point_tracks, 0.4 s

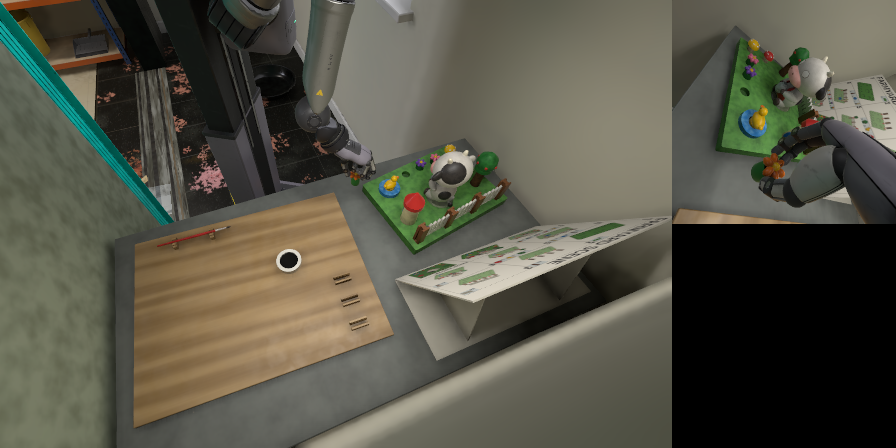R 50 -124 763, -1 53 85, 99 10 -5, 24, tips 12 20 104, 20 57 106, 5 56 105, -8 36 48. Base. Camera 702, 1 -54 -84
0: (359.1, 134.8, 0.662)
1: (346.4, 171.8, 0.764)
2: (364.2, 173.4, 0.762)
3: (0.012, 0.020, 0.104)
4: (0.020, 0.057, 0.106)
5: (0.005, 0.056, 0.105)
6: (-0.008, 0.036, 0.048)
base: (0.000, 0.000, 0.000)

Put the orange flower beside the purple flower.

0: (401.6, 118.5, 0.691)
1: (387.1, 155.4, 0.796)
2: (398.2, 158.2, 0.791)
3: (0.013, 0.032, 0.101)
4: (0.019, 0.050, 0.103)
5: (0.005, 0.050, 0.103)
6: (-0.008, 0.035, 0.048)
